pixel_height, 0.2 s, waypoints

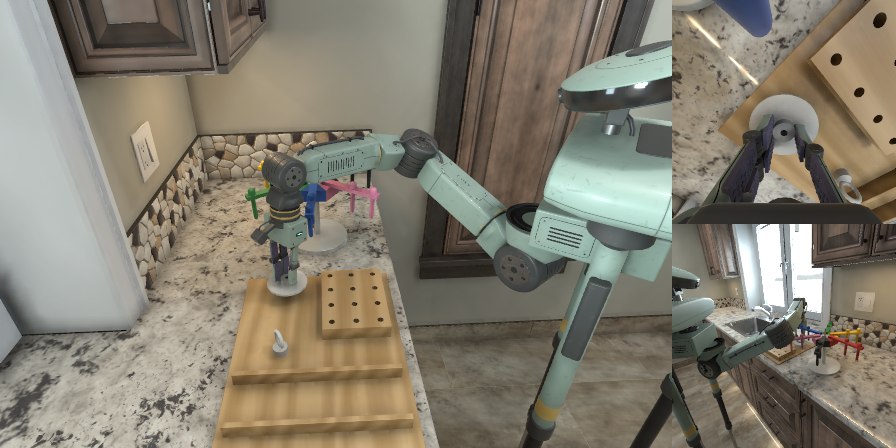R -125 589 748, -6 100 -7, 75 0 -67, 26. Base. Camera 654, -1 52 85, 100 2 0

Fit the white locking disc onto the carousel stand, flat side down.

R284263087500499502494
